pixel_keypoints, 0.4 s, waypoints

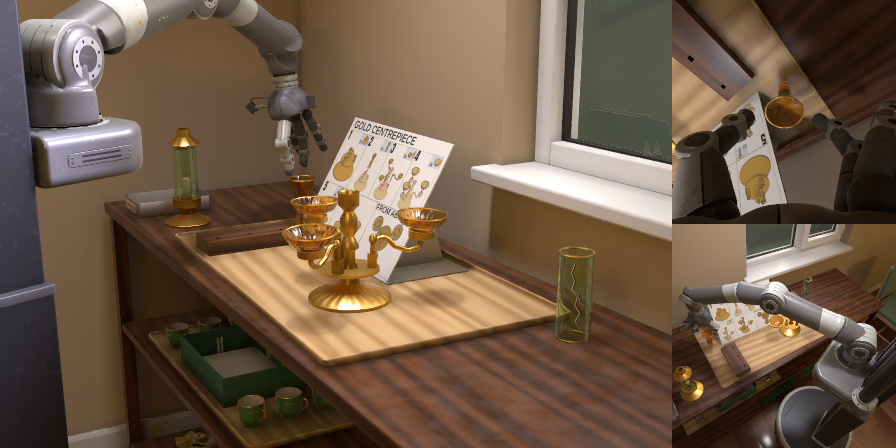R -94 -148 2233, 13 97 21, 29 -24 93, 80, tips 0 -53 176, 30 122 159, 0 50 178, -30 125 157. Base. Camera 1374, -1 -97 -26

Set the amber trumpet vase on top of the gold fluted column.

R456356504456437503469424506t500502500i500503497m500498500r500501500 B500500500
